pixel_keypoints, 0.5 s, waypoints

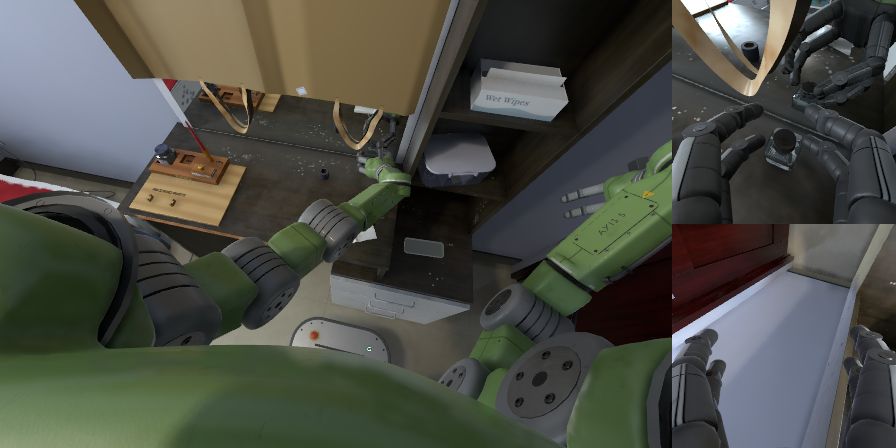R 597 -49 556, 46 11 88, -88 13 45, 126, tips 18 -74 147, 18 74 147, -18 74 147, -18 -74 147. L 124 -240 924, -17 -53 83, 98 -18 9, 40, tips 18 28 147, 18 -28 146, -18 -28 146, -18 28 146. Base. Camera 769, 0 -45 -89

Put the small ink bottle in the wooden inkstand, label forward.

R805446500 L544417500537398499529400501t500485500i500515501m500517500r500481500 B500500500
